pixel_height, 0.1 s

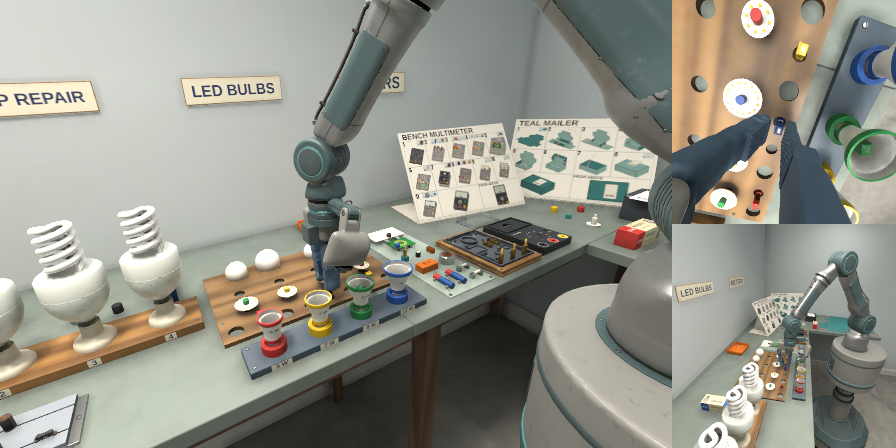R -29 347 560, 0 100 1, 48 1 -88, 18. Base. Camera 385, -2 37 93, 100 6 0

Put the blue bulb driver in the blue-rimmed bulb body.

R330286027500500500500 B500500500
